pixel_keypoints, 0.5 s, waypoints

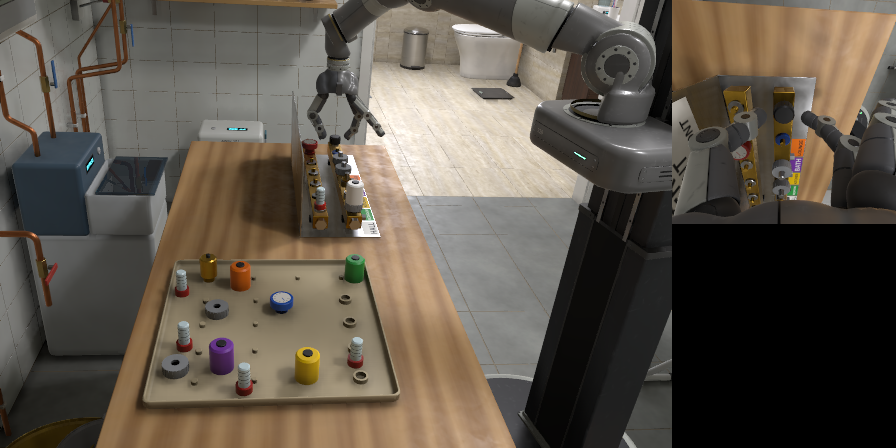R -2 -255 1720, -4 88 47, 100 -1 9, 47, tips 0 -36 176, 30 120 161, 0 34 178, -30 122 159. Base. Camera 677, 6 -88 -47

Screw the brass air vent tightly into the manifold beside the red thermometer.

R498270383481343386511343387t500497500i500505495m500503500r500503497 B500500500
